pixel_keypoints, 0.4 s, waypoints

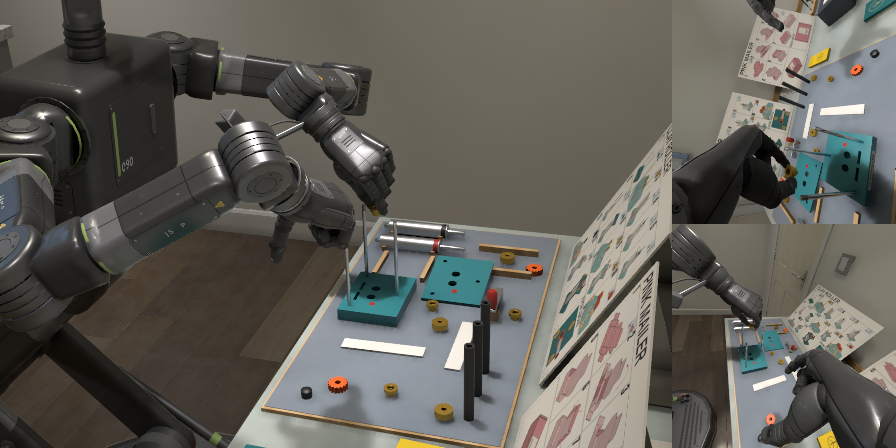R -34 26 1237, -13 69 71, 86 -28 43, 56, tips 15 -2 125, 15 95 125, 6 44 74, -10 40 66, -22 39 60. L 65 -29 1488, 41 71 57, -56 -30 78, 7, tips 16 -30 124, 16 -59 126, 7 -45 63, -10 -42 56, -22 -42 51. Base. Camera 821, -6 -89 -45

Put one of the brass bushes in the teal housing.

R485430500450540501497516499t500500499i500499500m500500501r500500500l500500500 L508469518535546516542552520t501488497i502513496m500500500r500501501l501501501 B500500500
